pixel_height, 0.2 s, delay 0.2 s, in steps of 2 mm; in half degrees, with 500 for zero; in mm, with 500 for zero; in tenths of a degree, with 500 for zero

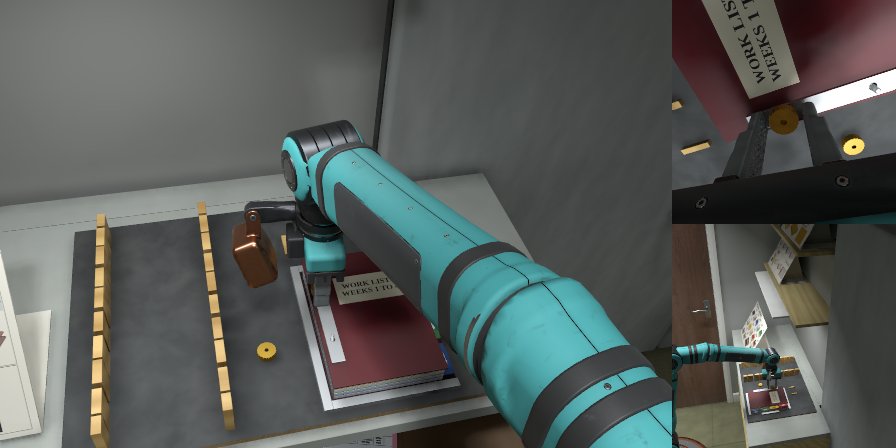R 10 707 582, 0 100 1, 11 1 -99, 34. Base. Camera 1572, 3 71 70, 100 -5 0

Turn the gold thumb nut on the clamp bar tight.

R319285432499380500500 B500500500
